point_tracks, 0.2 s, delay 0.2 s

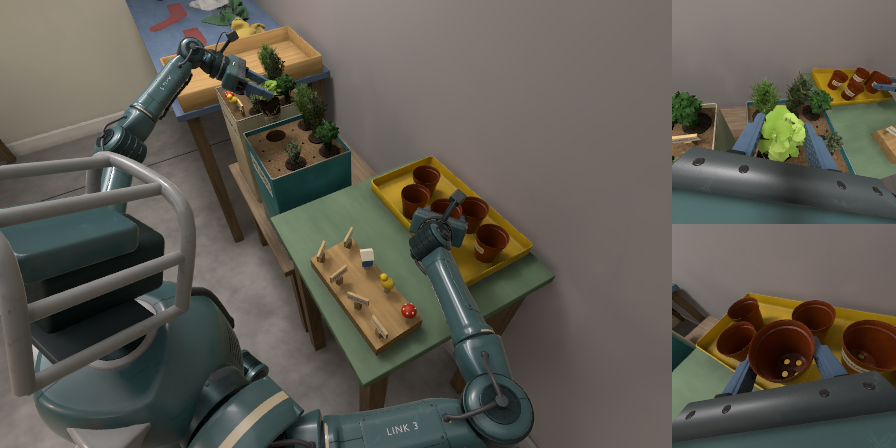R 255 -19 899, 38 -27 88, 90 31 -29, 67. L -187 -372 1050, 85 27 46, 13 73 -67, 52. Base. Camera 770, -5 -66 -75
0: (435.8, 229.4, 0.793)
1: (425.5, 209.3, 0.911)
2: (461.8, 220.5, 0.886)
10: (224.4, 68.3, 0.995)
11: (267.2, 94.7, 1.026)
12: (267.0, 81.8, 1.074)
base: (0.000, 0.000, 0.000)

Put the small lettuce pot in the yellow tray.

0: (435.9, 229.4, 0.792)
1: (426.6, 209.6, 0.910)
2: (460.7, 220.1, 0.886)
10: (228.4, 84.5, 1.032)
11: (269.7, 109.1, 1.065)
12: (269.2, 96.6, 1.110)
